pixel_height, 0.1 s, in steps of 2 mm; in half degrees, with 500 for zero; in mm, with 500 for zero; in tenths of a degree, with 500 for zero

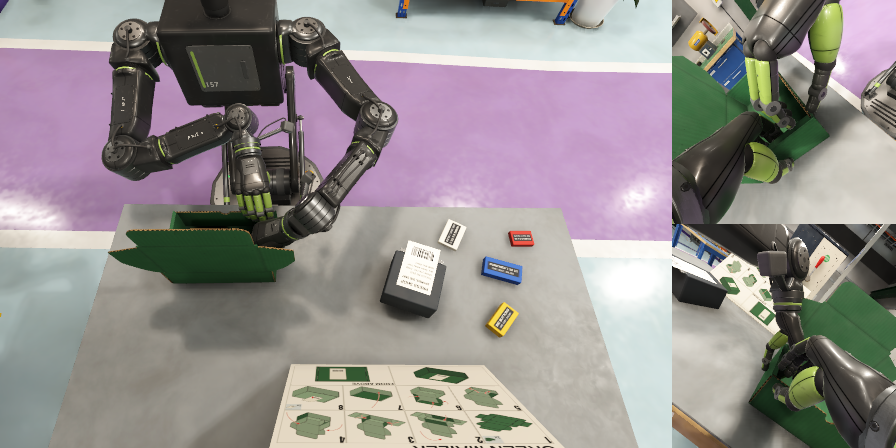R -152 778 438, 13 89 -44, 17 -46 -87, 19, tips 15 31 123, 21 68 124, 4 63 124, -13 62 122, -27 63 109. L -138 825 372, 0 100 0, 100 0 -2, 10, tips 14 -35 124, 22 -60 125, 5 -59 123, -13 -61 120, -27 -59 109. Base. Camera 1657, 1 89 46, 100 -2 0

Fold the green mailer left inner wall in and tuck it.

R267216432504500503484t501505499i500496500m500499500r500500500l500500500 L273245416500500500497t501499500i500500500m500502500r500502500l500500500 B500500500
